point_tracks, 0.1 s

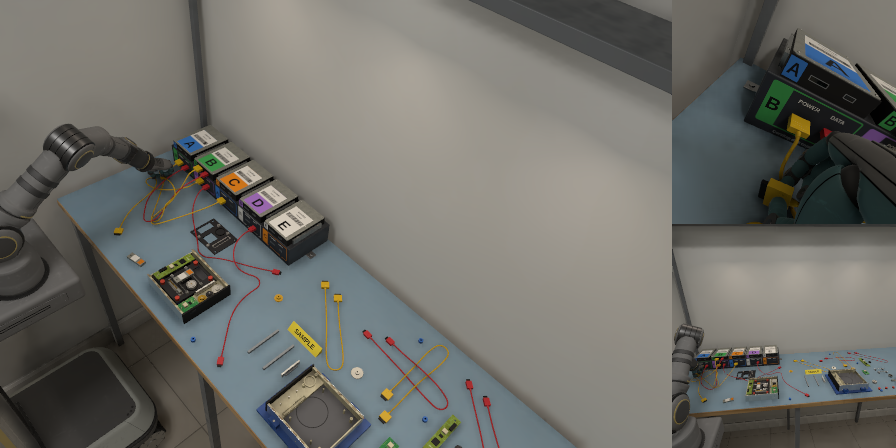R -573 -155 1740, -24 50 83, 89 -23 40, 0, tips 14 30 91, 15 46 93, 6 36 58. Base. Camera 1203, 10 -69 -72
0: (159.9, 153.8, 1.640)
1: (158.0, 176.7, 1.736)
2: (164.1, 175.5, 1.744)
3: (0.014, 0.030, 0.091)
4: (0.015, 0.046, 0.093)
5: (0.006, 0.036, 0.058)
base: (0.000, 0.000, 0.000)

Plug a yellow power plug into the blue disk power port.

0: (160.0, 152.1, 1.630)
1: (157.5, 173.6, 1.728)
2: (163.9, 172.7, 1.736)
3: (0.019, 0.055, 0.072)
4: (0.022, 0.022, 0.072)
5: (0.006, 0.036, 0.057)
